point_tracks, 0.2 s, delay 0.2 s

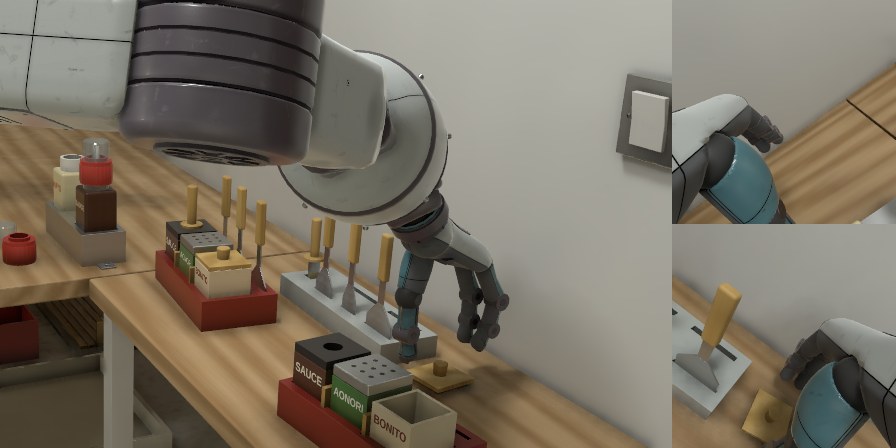R 123 134 1181, -6 96 28, 80 -12 59, 76, tips 22 9 153, 30 106 155, 6 106 154. L -371 -243 1605, -7 96 29, -90 7 -43, 119, tips 21 14 152, 30 -130 154, 6 -130 154. Base. Camera 516, 7 -96 -29
0: (449.6, 239.8, 1.147)
1: (409.0, 345.3, 1.153)
2: (469.4, 329.6, 1.210)
3: (0.022, 0.009, 0.153)
4: (0.030, 0.106, 0.155)
5: (0.006, 0.106, 0.154)
10: (102.5, -6.5, 1.571)
11: (58.0, 70.4, 1.575)
12: (145.2, 70.3, 1.635)
13: (0.021, 0.014, 0.152)
14: (0.030, -0.130, 0.154)
15: (0.006, -0.130, 0.154)
base: (0.000, 0.000, 0.000)

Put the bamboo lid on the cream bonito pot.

0: (449.8, 248.5, 1.150)
1: (409.2, 353.1, 1.157)
2: (468.0, 337.9, 1.213)
3: (0.022, 0.010, 0.153)
4: (0.030, 0.107, 0.155)
5: (0.005, 0.106, 0.154)
10: (102.7, -6.4, 1.571)
11: (58.3, 70.5, 1.575)
12: (145.4, 70.4, 1.636)
